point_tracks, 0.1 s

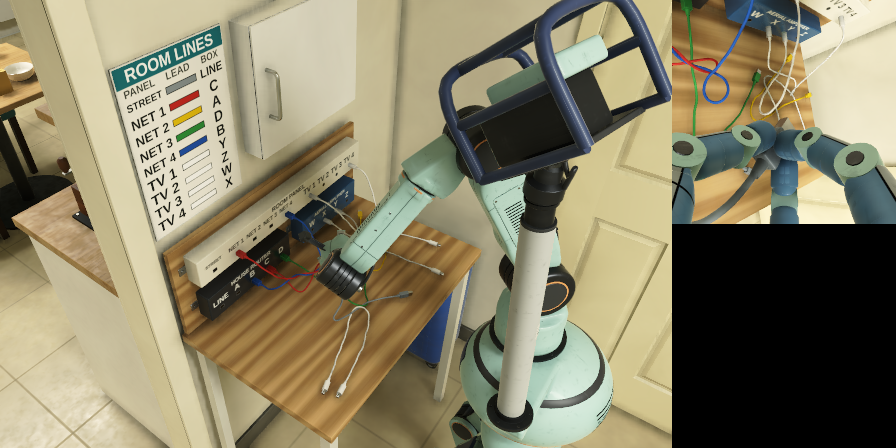R 11 52 1322, 1 -18 98, 87 -48 -9, 5, tips 0 -14 146, 2 1 145, -13 8 145. Base. Camera 1200, -1 -76 -64
0: (340.0, 257.3, 1.204)
1: (335.1, 247.7, 1.323)
2: (344.6, 242.6, 1.321)
3: (0.000, -0.014, 0.146)
4: (0.002, 0.001, 0.145)
5: (-0.013, 0.008, 0.145)
base: (0.000, 0.000, 0.000)

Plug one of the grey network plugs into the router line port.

0: (335.7, 259.0, 1.178)
1: (326.3, 248.2, 1.295)
2: (333.6, 243.4, 1.295)
3: (-0.001, -0.007, 0.142)
4: (-0.001, -0.001, 0.143)
5: (-0.006, 0.001, 0.141)
